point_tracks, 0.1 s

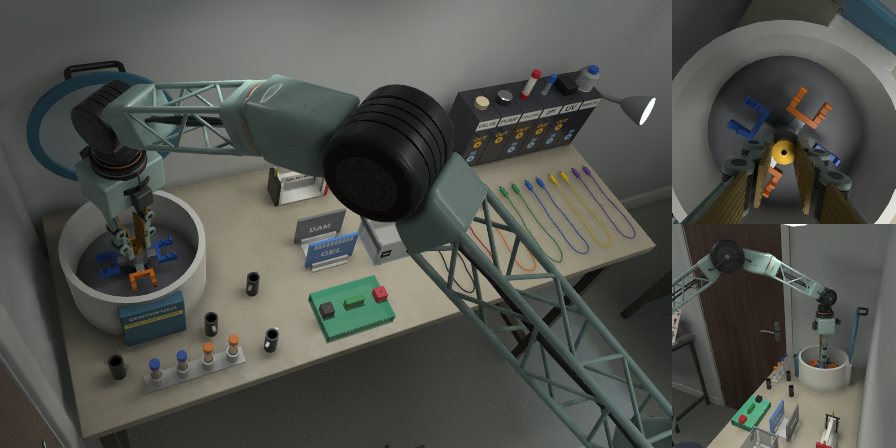R -399 36 1166, -17 59 79, 64 -55 54, 26. Base. Camera 1997, 16 -59 -79
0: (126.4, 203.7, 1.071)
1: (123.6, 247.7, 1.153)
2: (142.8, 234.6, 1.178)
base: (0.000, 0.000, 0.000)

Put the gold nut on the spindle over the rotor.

0: (126.1, 204.2, 1.072)
1: (123.6, 244.4, 1.159)
2: (142.3, 238.7, 1.174)
